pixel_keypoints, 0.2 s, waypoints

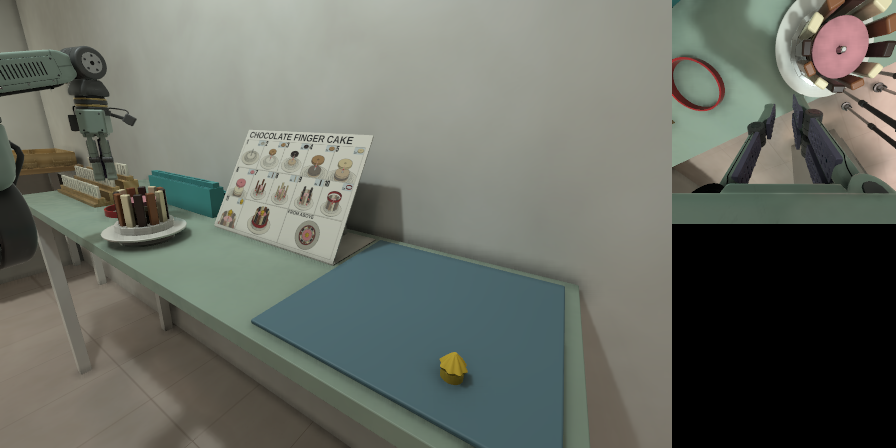R -579 -131 781, -2 95 32, 44 29 -85, 22. Base. Camera 295, 2 -95 -32

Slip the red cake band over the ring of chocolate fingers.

R260347500273419500270423500 B505524500
